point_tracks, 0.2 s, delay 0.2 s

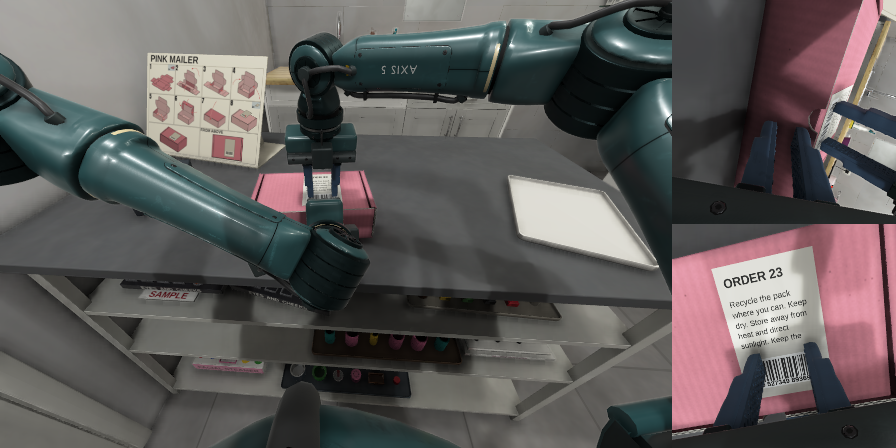R -26 -67 474, -2 67 74, 100 -5 7, 35. L -22 3 437, -7 -19 98, -4 -98 -19, 14. Camera 330, 0 -78 -63
0: (319.7, 129.0, 0.385)
1: (307.2, 189.0, 0.472)
2: (335.6, 187.7, 0.476)
10: (325.2, 242.6, 0.319)
11: (322.4, 215.1, 0.433)
12: (323.2, 234.1, 0.440)

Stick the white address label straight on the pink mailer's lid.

0: (319.9, 134.8, 0.382)
1: (307.2, 194.8, 0.467)
2: (335.9, 193.6, 0.471)
10: (325.1, 241.2, 0.321)
11: (322.2, 214.1, 0.436)
12: (323.1, 233.3, 0.442)
